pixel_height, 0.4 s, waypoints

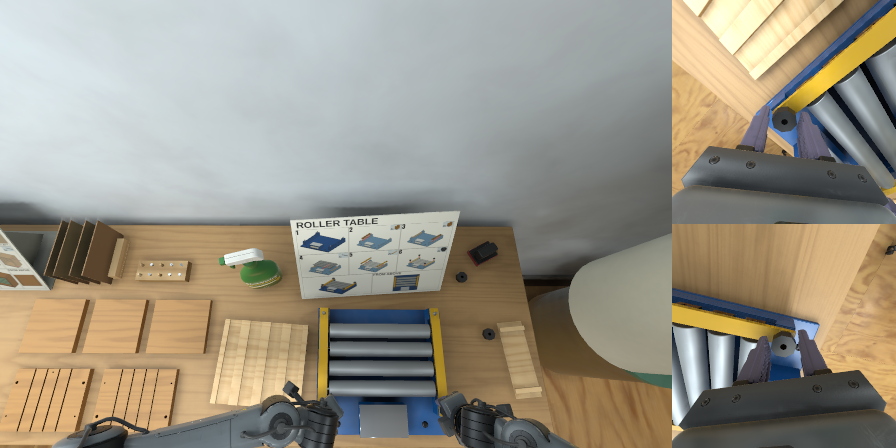R 275 924 -136, 0 100 0, 41 0 -91, 40. L -35 923 -135, 0 100 -1, 81 1 59, 40. Base. Head 0 69. Camera 1011, 0 93 36, 100 0 0

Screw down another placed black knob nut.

R446410086500405501500 L321410087500406500500 B500500500
